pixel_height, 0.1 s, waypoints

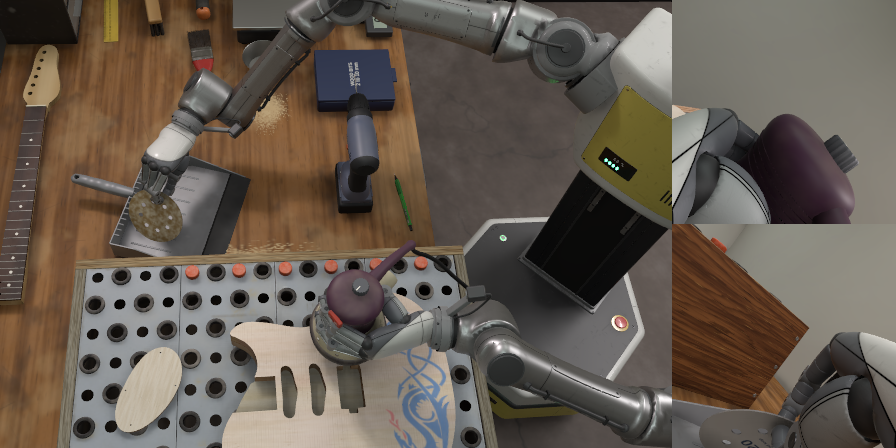R -262 1254 739, -28 81 -51, -39 -58 -72, 0, tips 19 44 122, 20 56 124, 7 48 68, -12 46 60. L 64 974 425, -78 -1 63, 63 -2 78, 25, tips 14 -24 131, 24 -69 134, 6 -61 134, -10 -80 131. Camera 1342, 6 87 49, 100 -7 0

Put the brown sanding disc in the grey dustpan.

R160201082500500500501t500509497i502490494m500500500r500500501 L334297357500500498485t498467491i498520494m499510496r500506499
